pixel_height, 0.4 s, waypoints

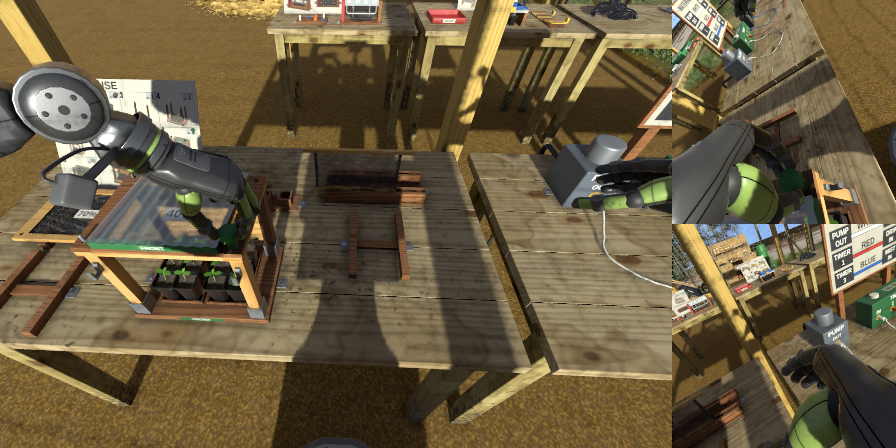R 377 293 339, -55 58 60, 73 0 68, 79, tips 15 0 124, 21 94 125, 4 94 125, -12 93 122, -28 95 107. L -158 337 296, -4 100 3, -97 -3 -23, 20, tips 18 -28 124, 24 -63 125, 6 -62 125, -10 -42 56, -22 -42 51. Base. Head 2 48. Camera 610, 0 74 67, 100 0 0

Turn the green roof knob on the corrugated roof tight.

R595186316500500500501t500501500i500500500m501500500r500500500l500500500 L229228270495593502486t498474491i498513496m500510496r499499499l500500500 B500500500
